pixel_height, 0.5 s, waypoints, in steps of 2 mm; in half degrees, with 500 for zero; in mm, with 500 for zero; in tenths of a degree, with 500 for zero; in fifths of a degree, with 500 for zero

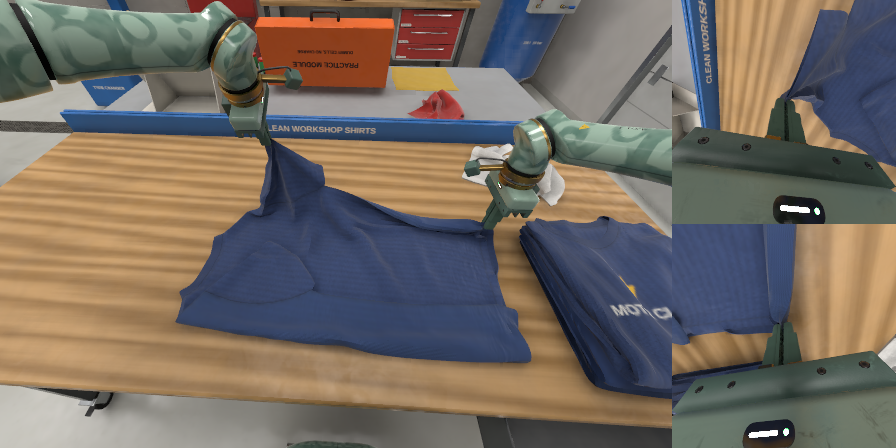R 347 452 401, 0 100 -2, 4 2 100, 3. L -151 308 514, 2 93 38, -2 38 -93, 2. Base. Head 3 49. Camera 1331, 0 75 66, 100 0 0

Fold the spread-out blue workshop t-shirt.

R490226438509500499498 L252153516482503502498 B500500500
